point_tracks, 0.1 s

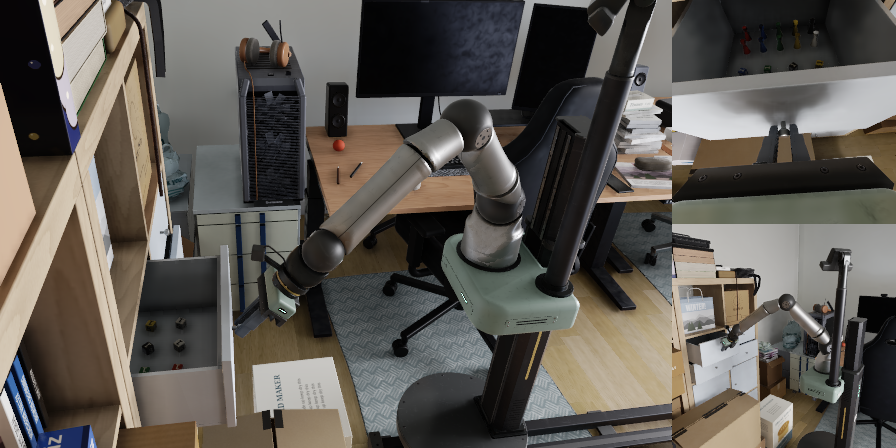R -180 196 1121, -70 66 27, -18 -53 83, 15. Base. Camera 1770, 4 -84 -54
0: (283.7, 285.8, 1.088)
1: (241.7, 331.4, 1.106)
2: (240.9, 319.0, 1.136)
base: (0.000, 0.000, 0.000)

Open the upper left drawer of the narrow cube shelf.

0: (307.0, 283.7, 1.095)
1: (265.1, 326.7, 1.120)
2: (264.3, 319.7, 1.137)
